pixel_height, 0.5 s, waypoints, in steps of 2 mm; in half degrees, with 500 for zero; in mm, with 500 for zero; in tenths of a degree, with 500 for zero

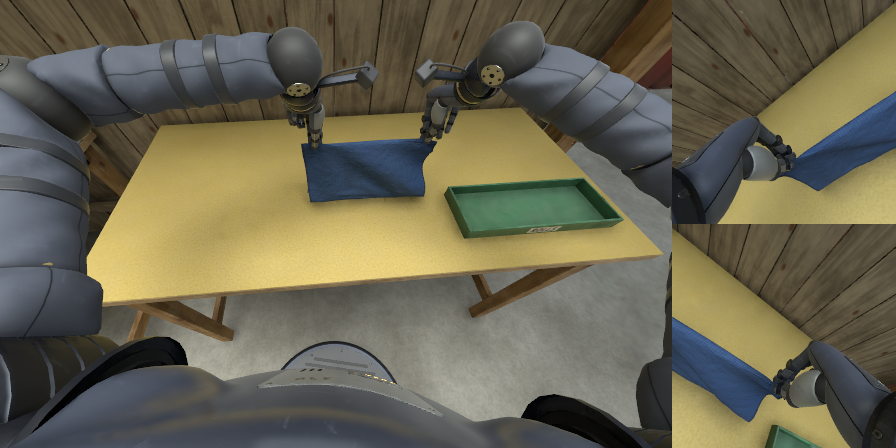R 210 329 469, 0 100 0, -8 0 100, 0, tips 16 40 125, 23 51 126, 7 49 125, -13 47 122, -28 49 109. L -47 328 448, 0 100 0, 8 0 -100, 0, tips 14 -42 125, 24 -50 126, 6 -53 126, -10 -43 56, -22 -42 51. Base. Camera 1313, 0 83 56, 100 0 0

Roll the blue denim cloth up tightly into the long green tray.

R419126488500500500500t504539478i496476487m497490494r500500500l500500500 L312136483500500500500t507461478i494519490m499519488r500500500l501501501 B500500500
